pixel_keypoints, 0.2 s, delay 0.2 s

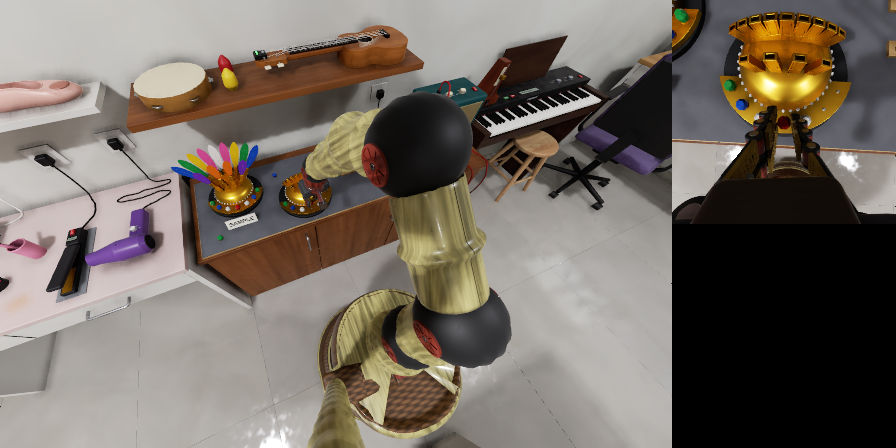R -99 -97 895, -16 21 96, 88 -40 24, 18. Base. Camera 809, 0 -51 -86

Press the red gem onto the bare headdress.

R477453521472470521477468516 B500500500
